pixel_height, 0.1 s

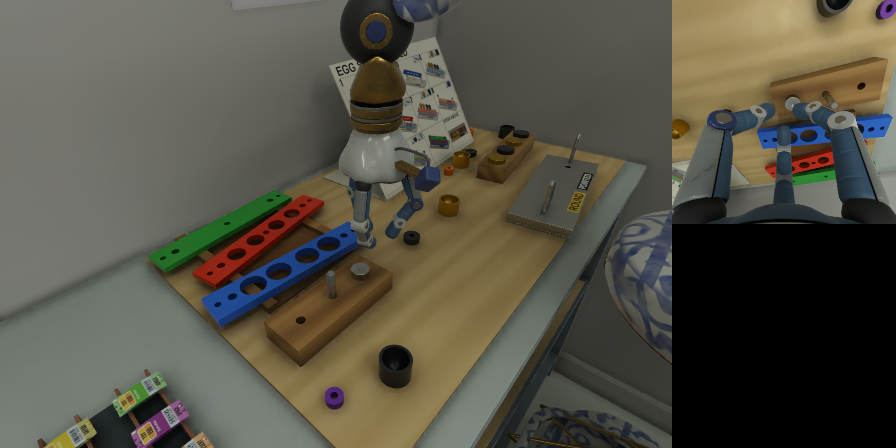R 41 298 430, 1 100 0, -100 1 -3, 25, tips 0 -21 146, 17 10 147, -17 10 147. Base. Camera 425, -3 55 83, 100 5 0

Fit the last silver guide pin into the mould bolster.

R346242124500508501500t500500500i500501500m500500500 B500500500
